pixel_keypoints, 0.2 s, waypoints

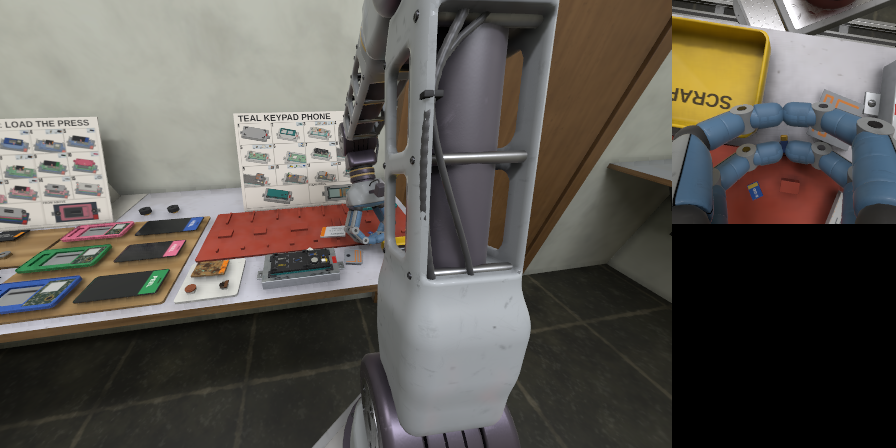R 89 47 544, 16 98 9, -94 18 -29, 0, tips 18 -7 130, 18 6 130, -18 9 131, -18 -9 131. Base. Head -41 34. Camera 368, 0 -83 -56

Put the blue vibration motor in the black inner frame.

R511442440529514459523519450t500500500i500498499m500496498r500503498 B500500499
